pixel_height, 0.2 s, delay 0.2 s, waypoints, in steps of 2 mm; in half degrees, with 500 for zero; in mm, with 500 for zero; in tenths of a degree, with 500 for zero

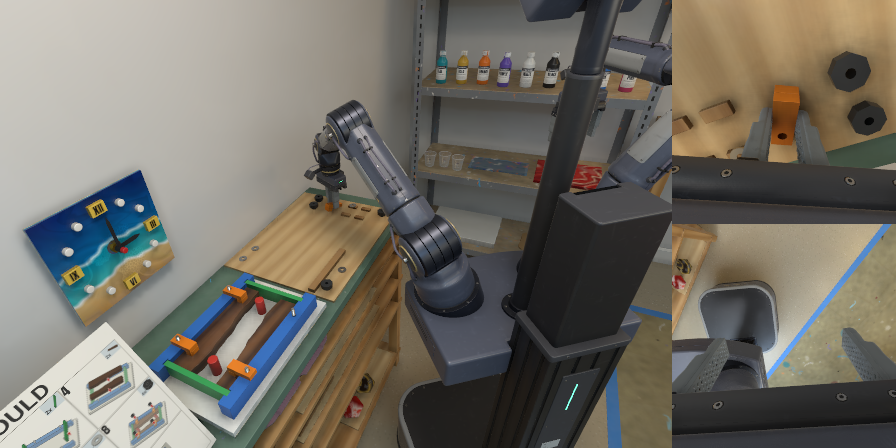R 629 456 1049, 0 100 0, 98 0 20, 110. L -61 701 1167, 0 100 0, -60 0 80, 21. Base. Camera 1591, -4 56 83, 100 7 0

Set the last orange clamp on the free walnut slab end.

R571134568 L332200451500500500479 B500500500
